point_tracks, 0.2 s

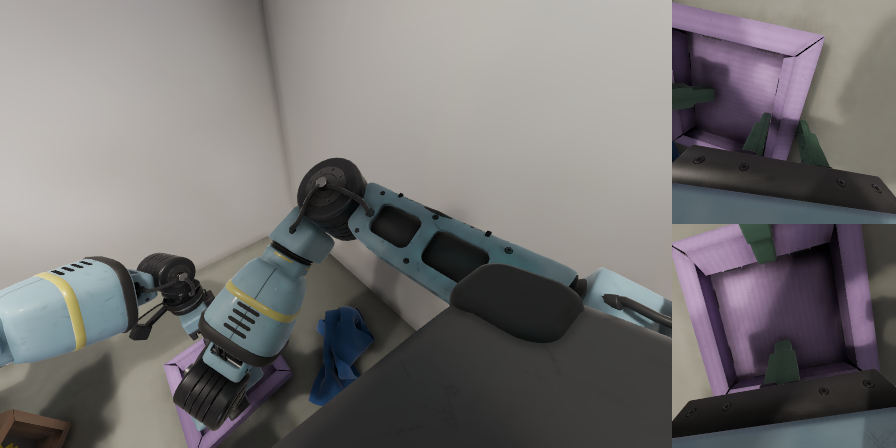R -208 345 470, -20 58 79, 73 -45 52, 0. L -294 267 534, 13 84 53, -66 -32 68, 37. Base. Camera 583, 0 -76 -65
0: (225.3, 387.0, 0.375)
1: (231.0, 391.5, 0.464)
2: (240.2, 383.6, 0.475)
10: (188.0, 302.1, 0.471)
11: (208.4, 327.4, 0.553)
12: (215.5, 343.3, 0.515)
base: (0.000, 0.000, 0.000)

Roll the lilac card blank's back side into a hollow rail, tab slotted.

0: (228.3, 387.5, 0.388)
1: (233.4, 391.7, 0.477)
2: (242.2, 384.0, 0.488)
10: (189.4, 303.7, 0.471)
11: (208.8, 327.9, 0.554)
12: (215.7, 343.0, 0.520)
